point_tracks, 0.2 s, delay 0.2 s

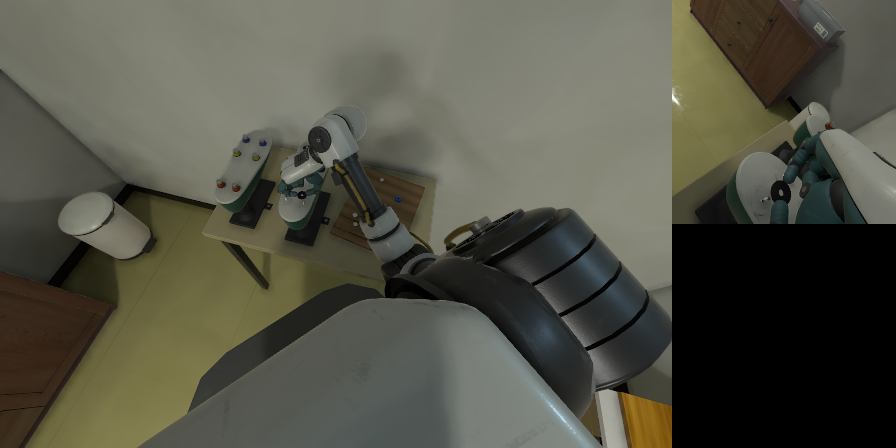R -86 -73 684, 0 48 88, -100 9 -5, 9, tips 18 29 107, 18 63 108, 7 44 65, -10 43 58, -22 41 52. Base. Head -33 61. Camera 785, 0 -48 -88
0: (294.8, 162.0, 0.579)
1: (306.7, 193.7, 0.685)
2: (295.0, 194.6, 0.683)
3: (0.018, 0.029, 0.107)
4: (0.018, 0.063, 0.108)
5: (0.007, 0.044, 0.065)
6: (-0.010, 0.043, 0.058)
7: (-0.022, 0.041, 0.052)
base: (0.000, 0.000, 0.000)
head: (-0.576, 1.067)

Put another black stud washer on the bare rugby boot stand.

0: (295.3, 163.2, 0.583)
1: (305.2, 194.6, 0.689)
2: (297.3, 195.3, 0.688)
3: (0.018, 0.032, 0.105)
4: (0.019, 0.058, 0.106)
